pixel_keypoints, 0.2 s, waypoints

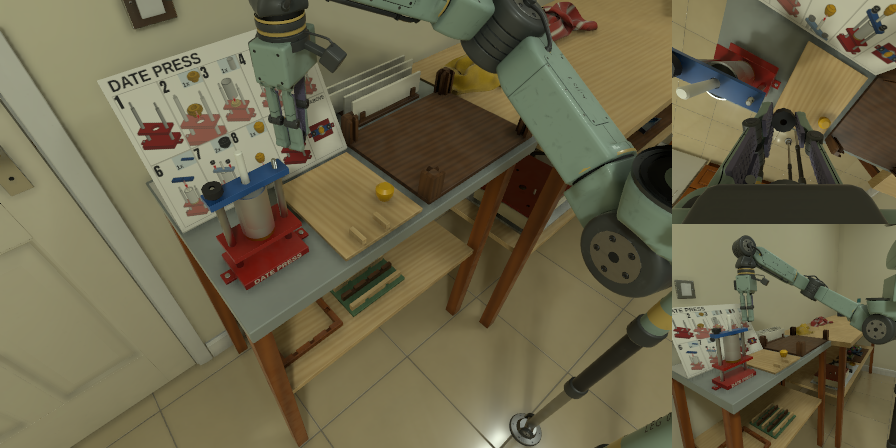R -63 -145 607, 4 67 74, 42 -68 60, 28. Base. Camera 575, -4 -67 -74

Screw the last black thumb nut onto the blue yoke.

R424231432437360455440349431 B500500500
